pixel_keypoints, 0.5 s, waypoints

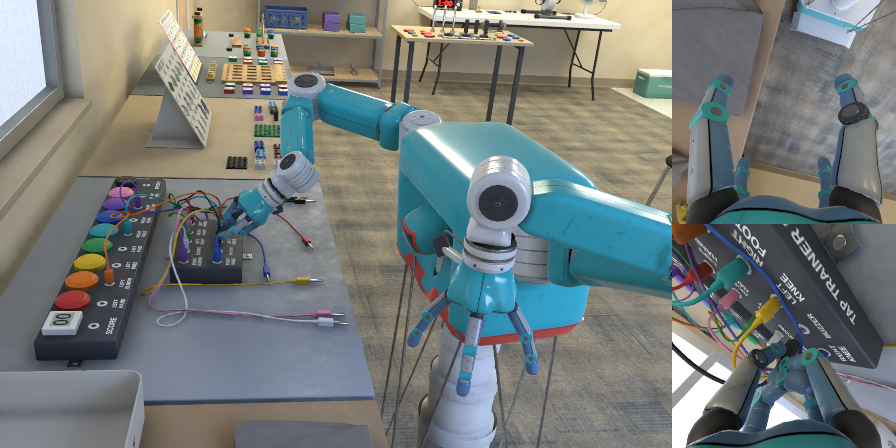R -247 16 1485, -78 59 20, 11 46 -88, 8, tips 0 -6 126, -12 0 96, 0 15 123, 18 0 75. L 168 159 845, -6 91 41, 31 -38 87, 126, tips 0 73 123, 73 0 123, 0 -73 123, -73 0 123. Base. Camera 1506, 6 -91 -41

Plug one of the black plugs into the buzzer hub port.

R429465504387510501387516506t500522485i494500488m500475485r500500504 L648562500 B500500500
